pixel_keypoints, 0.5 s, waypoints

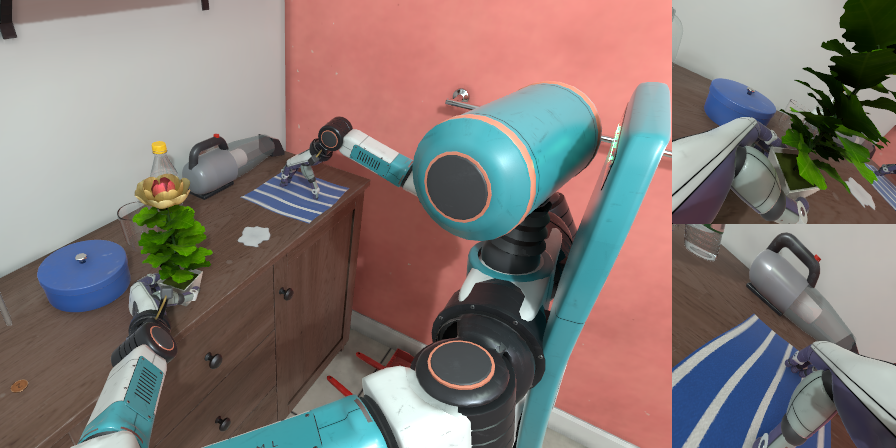R -107 -100 1288, -5 83 55, -84 -33 42, 93, tips 15 -10 122, 21 103 119, 4 105 123, -13 105 119, -28 102 98. L -318 119 891, 36 -18 92, 91 29 -30, 64, tips 15 -6 122, 21 -83 123, 4 -85 123, -12 -89 120, -28 -95 102. Camera 659, 6 -83 -56

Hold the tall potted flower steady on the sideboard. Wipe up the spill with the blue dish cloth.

R463390500478456500447438500m500500500 L294619500357597501326579499t500499500i500503500m500510500r500508500l500507502
